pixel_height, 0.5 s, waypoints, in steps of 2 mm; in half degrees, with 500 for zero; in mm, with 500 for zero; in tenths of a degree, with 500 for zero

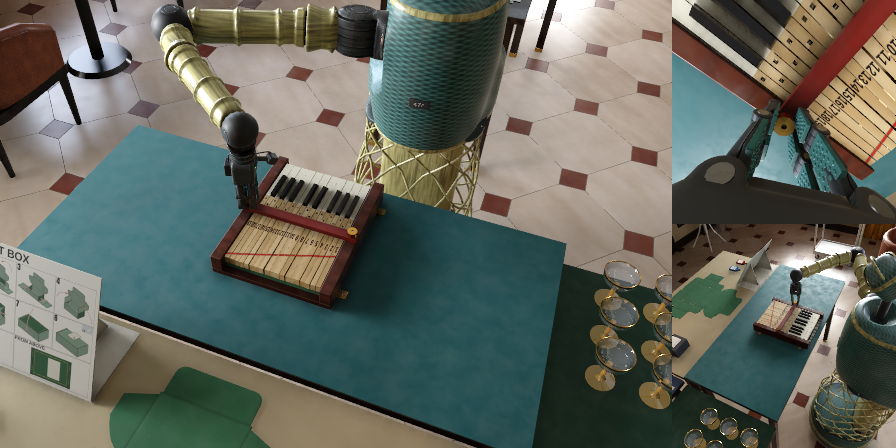R -209 1154 1166, 0 100 1, -1 1 -100, 22. Base. Camera 2050, 2 73 68, 100 -2 0

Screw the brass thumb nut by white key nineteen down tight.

R247197448500582501511 B500500500
